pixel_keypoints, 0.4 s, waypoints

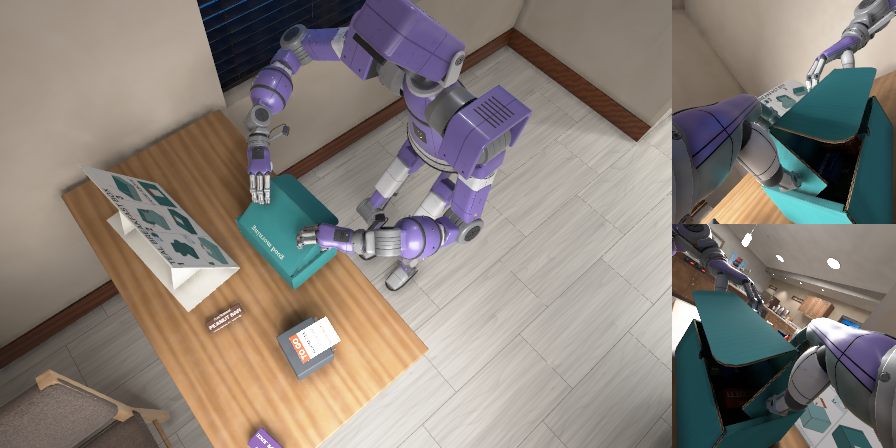R -202 -85 1330, 2 89 45, 7 45 -89, 62, tips 14 9 124, 21 86 125, 4 84 125, -12 80 122. L -65 49 1264, -60 29 75, 79 38 48, 60, tips 13 -9 125, 21 -85 125, 4 -82 126, -13 -79 121. Base. Camera 1291, 2 -46 -89

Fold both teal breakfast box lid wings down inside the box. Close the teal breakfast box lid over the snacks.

R427397504431448500429463506t501500500i500498500m500501500r500499500 L502508503486532501466519505t501499500i499501500m500499500r500500500
